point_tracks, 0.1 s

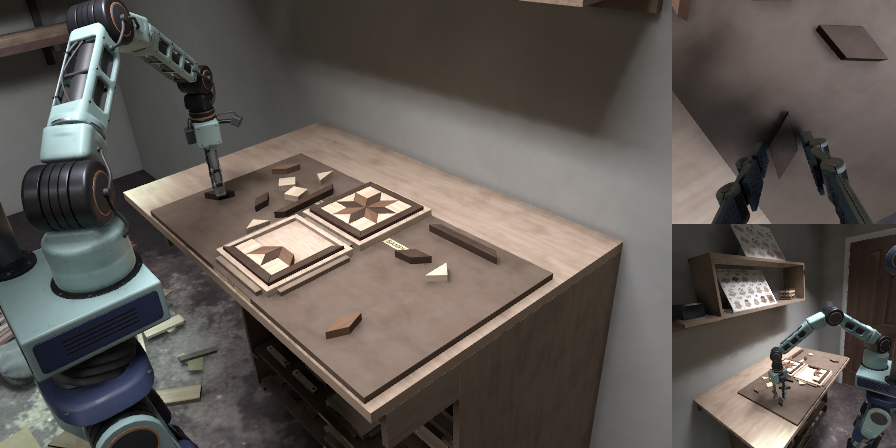R -310 -104 1597, 10 86 49, 35 43 -83, 41. Base. Camera 736, -10 -86 -50
0: (207.4, 140.7, 1.538)
1: (214.7, 178.9, 1.623)
2: (219.0, 187.8, 1.572)
base: (0.000, 0.000, 0.000)

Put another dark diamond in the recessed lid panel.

0: (207.8, 142.8, 1.541)
1: (215.0, 180.9, 1.626)
2: (219.4, 189.8, 1.575)
